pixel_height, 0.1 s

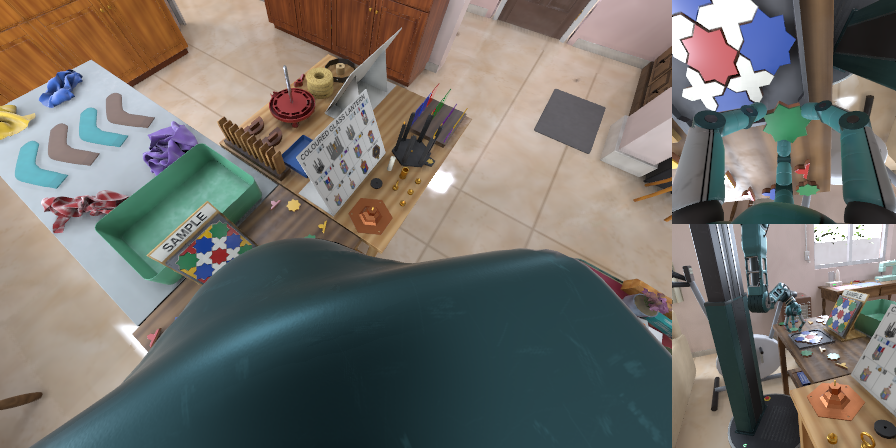R -230 798 -10, 0 100 -1, 21 -1 -98, 48, tips 0 -32 152, 27 16 151, -29 17 152. Base. Camera 850, 0 91 41, 100 0 0

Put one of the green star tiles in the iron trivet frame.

R267321050501506500485t500509497i488493496m515491495 B500500500
